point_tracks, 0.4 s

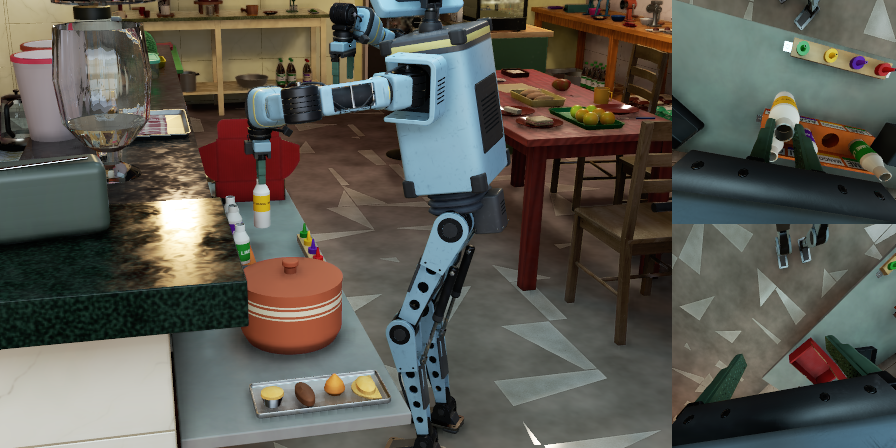R 24 -487 2903, 0 95 32, -39 30 -87, 110. L -218 -133 2538, 0 94 33, 21 32 -92, 26. Base. Camera 917, 0 -94 -33
0: (342.3, 40.3, 2.864)
1: (349.5, 73.9, 2.960)
2: (334.4, 79.8, 2.847)
10: (259.1, 137.2, 2.498)
11: (261.2, 179.6, 2.517)
12: (259.2, 175.3, 2.559)
base: (0.000, 0.000, 0.000)

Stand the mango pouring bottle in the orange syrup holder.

0: (342.4, 40.2, 2.864)
1: (349.5, 73.8, 2.960)
2: (334.5, 79.7, 2.847)
10: (258.3, 131.0, 2.405)
11: (260.6, 174.9, 2.425)
12: (258.6, 170.9, 2.464)
